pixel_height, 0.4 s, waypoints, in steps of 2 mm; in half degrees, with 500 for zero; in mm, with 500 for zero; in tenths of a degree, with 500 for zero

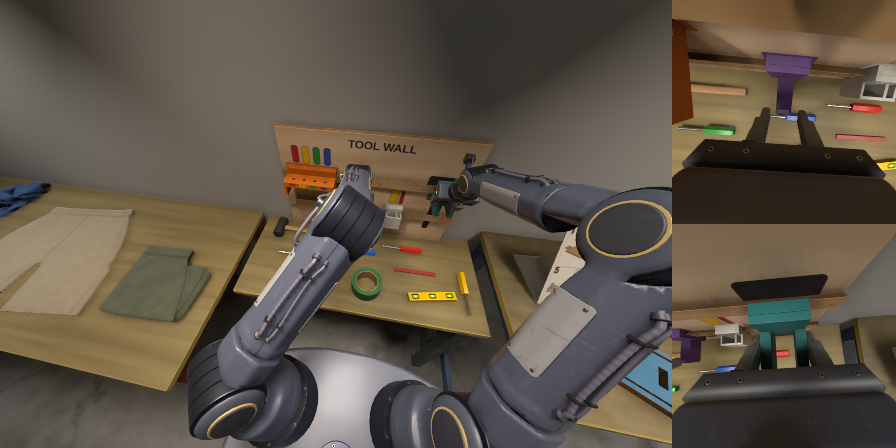R 351 506 536, 10 82 57, 98 0 -17, 57. L 70 604 566, 4 97 25, 98 0 -18, 39. Base. Camera 1547, 0 76 65, 100 0 0

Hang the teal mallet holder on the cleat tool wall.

R442199521500500500490 L354214472500500500500 B500500500
